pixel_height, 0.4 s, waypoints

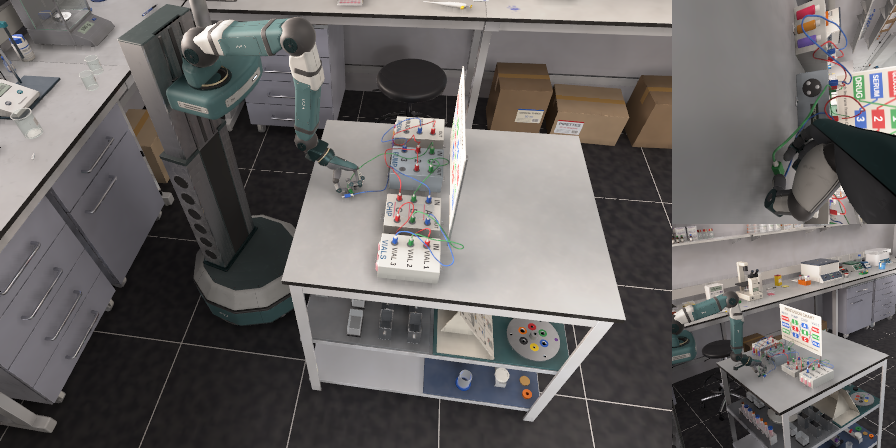R -2 1164 1134, 18 79 -58, 96 0 29, 13, tips 17 27 106, 17 67 107, 6 43 75. Base. Camera 1173, -4 76 65, 100 5 0

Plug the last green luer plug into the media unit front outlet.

R350193000500500500499t500500500i500500500m500500500 B500500500
